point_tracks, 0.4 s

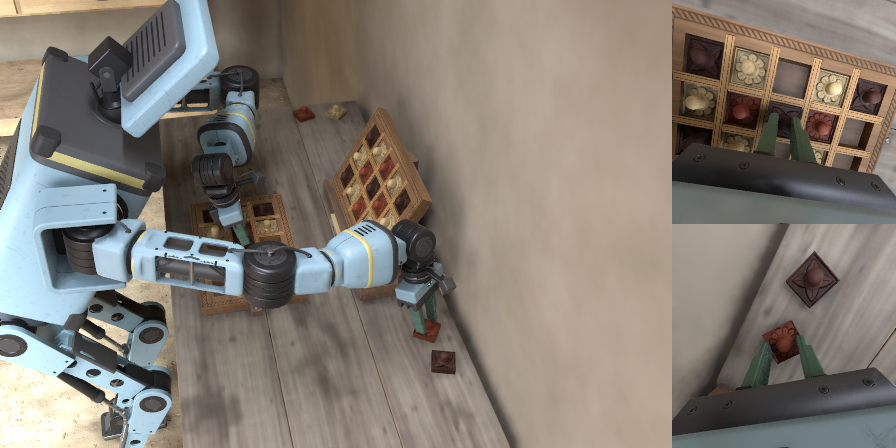R 192 206 1608, 19 84 52, -59 52 -62, 36. L -214 28 1754, 23 70 68, 22 64 -73, 18. Base. Camera 1238, 3 -75 -66
0: (417.6, 274.8, 1.546)
1: (431.8, 312.2, 1.625)
2: (418.3, 327.7, 1.591)
10: (225.5, 198.0, 1.672)
11: (243.7, 240.5, 1.740)
12: (241.7, 229.9, 1.768)
base: (0.000, 0.000, 0.000)

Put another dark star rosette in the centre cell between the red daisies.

0: (417.5, 275.7, 1.548)
1: (431.8, 313.0, 1.628)
2: (418.2, 328.5, 1.593)
10: (225.9, 204.0, 1.684)
11: (243.5, 243.4, 1.758)
12: (242.4, 237.7, 1.773)
